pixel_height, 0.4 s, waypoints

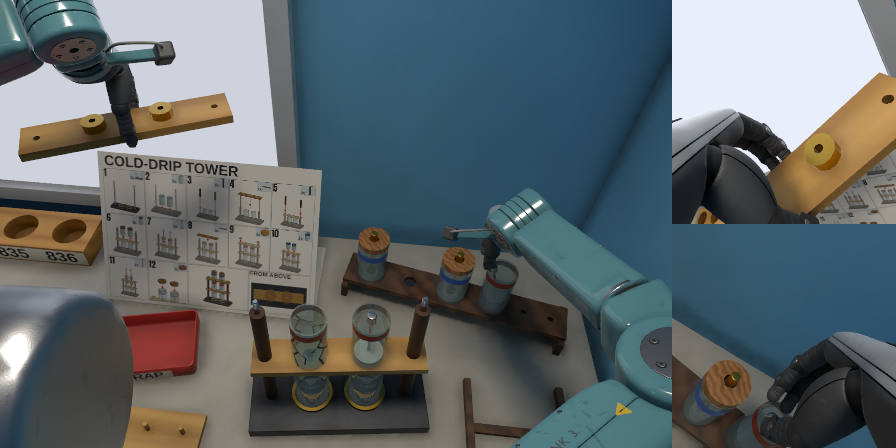R 262 684 564, 0 100 1, 33 -1 94, 14, tips 14 33 124, 24 62 125, 6 62 125. L -275 428 584, 0 100 0, 31 0 -95, 53, tips 16 -13 124, 24 -81 125, 6 -81 125. Base. Camera 894, 1 73 68, 100 -1 0

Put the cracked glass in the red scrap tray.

R448260247499508500519t501488500i500511500m501512501 L127120466500500500485t501481497i499508499m499510498
